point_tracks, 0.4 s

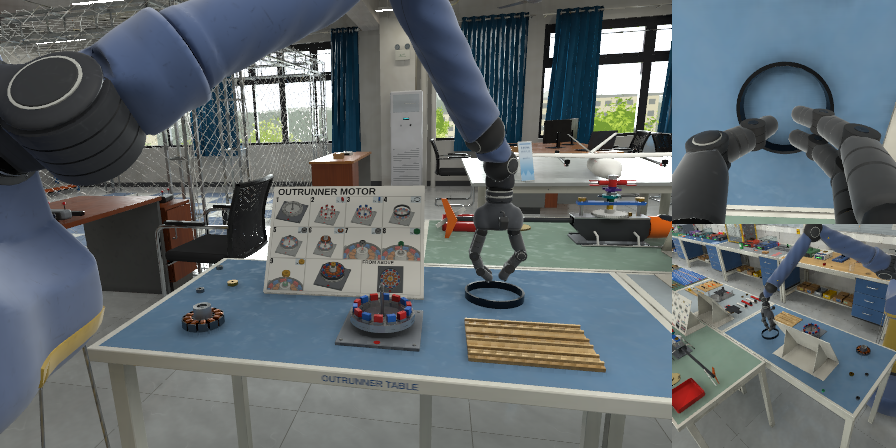R 392 118 1105, 4 97 23, -97 -2 24, 13, tips 0 -18 176, 15 18 178, -15 17 178. Base. Camera 441, -4 -97 -23
0: (496.8, 223.6, 1.078)
1: (501.8, 271.4, 1.101)
2: (487.4, 270.8, 1.109)
3: (0.000, -0.018, 0.176)
4: (0.015, 0.018, 0.178)
5: (-0.015, 0.017, 0.178)
base: (0.000, 0.000, 0.000)

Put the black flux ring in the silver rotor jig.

0: (497.0, 224.4, 1.078)
1: (502.3, 272.2, 1.101)
2: (487.4, 271.5, 1.109)
3: (0.000, -0.020, 0.177)
4: (0.015, 0.019, 0.178)
5: (-0.015, 0.019, 0.178)
